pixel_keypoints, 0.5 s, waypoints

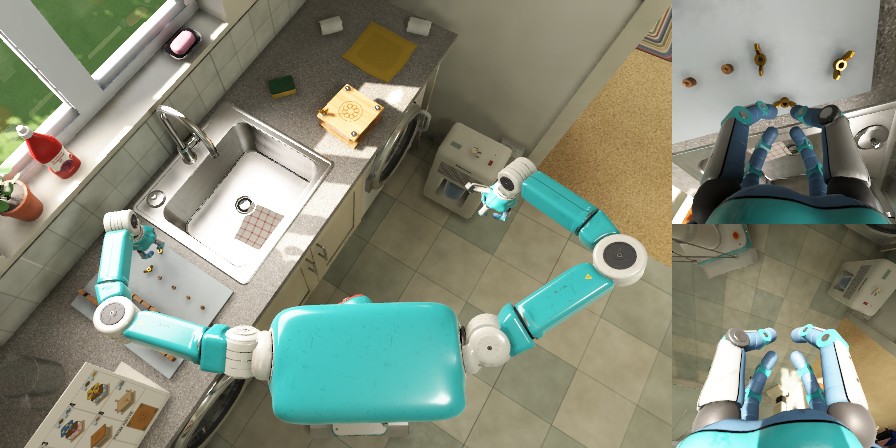R 444 -42 1295, 2 35 94, 85 -50 17, 26, tips 0 -20 123, 20 0 123, 0 20 123, -20 0 123. L -585 72 1444, 2 35 94, -100 -8 5, 25, tips 0 19 123, 19 0 123, 0 -19 123, -19 0 123. Base. Camera 1438, -3 -35 -93

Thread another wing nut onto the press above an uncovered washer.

R667450500646484499660470501t500500500i500500500m500500500r500500500 L309521539319537536329539536t500500499i501500500m500500500r500500500 B500500500
